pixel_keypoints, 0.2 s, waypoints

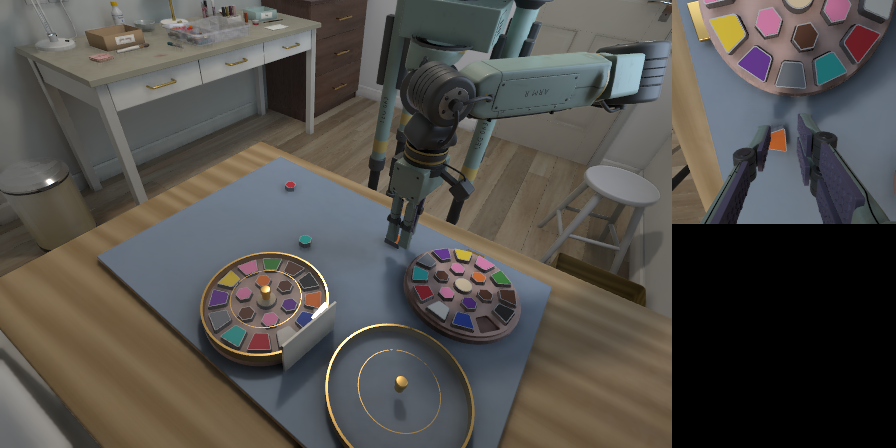R 125 11 631, -6 76 65, -66 45 -59, 28. Base. Camera 1257, 7 -75 -66

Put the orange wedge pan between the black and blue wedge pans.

R578422529571495527558514526 B500499500
